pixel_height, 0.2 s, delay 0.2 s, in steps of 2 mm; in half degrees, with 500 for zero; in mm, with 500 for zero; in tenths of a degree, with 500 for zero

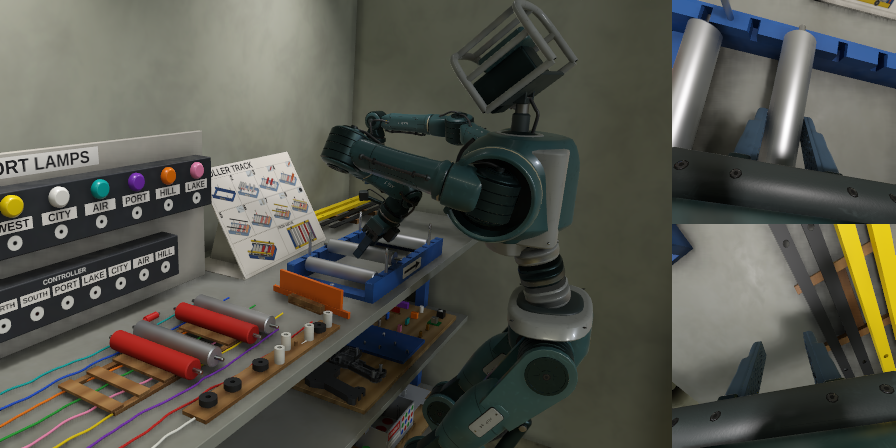R 143 394 1980, 0 100 0, -68 0 73, 44. L 89 484 1488, -48 84 27, 51 1 86, 37. Base. Camera 1365, 1 27 96, 100 -4 0

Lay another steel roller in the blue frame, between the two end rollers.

R372181485 L361254436500500500487 B500500500
